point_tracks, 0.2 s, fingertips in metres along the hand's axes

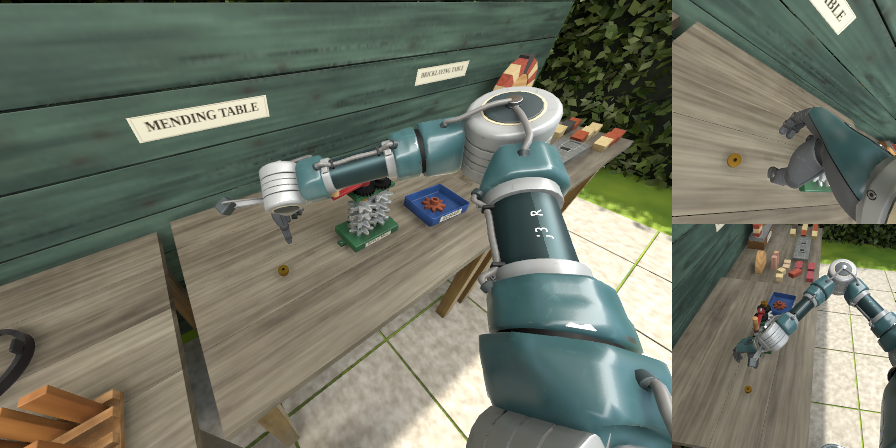R -124 11 606, 3 70 71, -28 -68 68, 55, tips 15 12 124, 23 82 125, 7 82 126, -10 40 66, -21 39 59. Base. Head -23 42. Camera 578, 0 -74 -68
0: (275.5, 188.9, 0.520)
1: (287.7, 238.2, 0.580)
2: (283.5, 217.4, 0.631)
3 thumb: (0.015, 0.012, 0.124)
4 index: (0.023, 0.082, 0.125)
5 middle: (0.007, 0.082, 0.126)
6 ring: (-0.010, 0.040, 0.066)
7 little: (-0.021, 0.039, 0.059)
base: (0.000, 0.000, 0.000)
head: (-0.395, 0.740)

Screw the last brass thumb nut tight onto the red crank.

0: (272.5, 209.8, 0.549)
1: (285.7, 254.8, 0.608)
2: (277.7, 235.1, 0.657)
3 thumb: (0.015, 0.011, 0.125)
